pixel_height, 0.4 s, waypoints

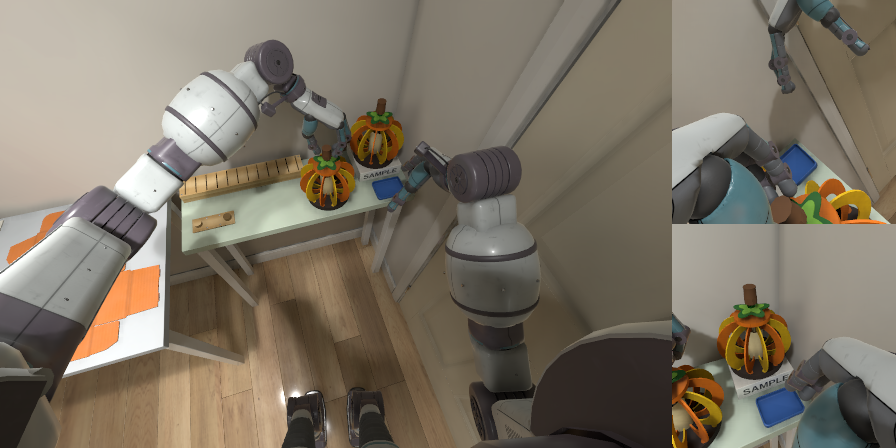R 164 547 434, -47 88 9, 41 12 91, 119, tips 21 -14 152, 30 130 154, 6 130 155. L -27 556 572, 0 100 0, -100 0 -2, 29, tips 22 -33 153, 34 -82 154, 9 -83 154. Base. Camera 758, 0 86 51, 100 0 0

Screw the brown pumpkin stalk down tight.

R401185211 L325147205500422500501t499500500i500499500m500500500 B500500500
